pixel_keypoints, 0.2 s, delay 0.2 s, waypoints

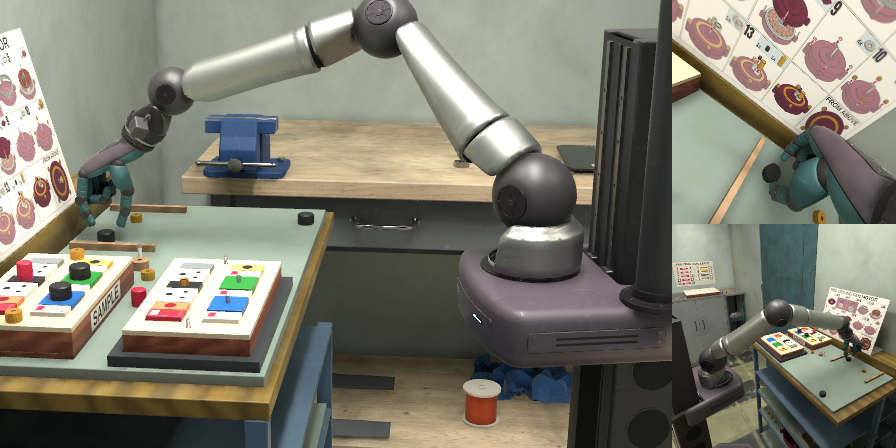R -372 -9 1729, 0 96 29, -100 -3 8, 20, tips 15 22 125, 15 71 126, 6 43 74, -10 40 66, -22 39 59. Base. Camera 547, 0 -96 -29

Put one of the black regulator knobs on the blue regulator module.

R266388501280496501259496500t500500500i499500500m500500499r500501499l501500500 B500500500
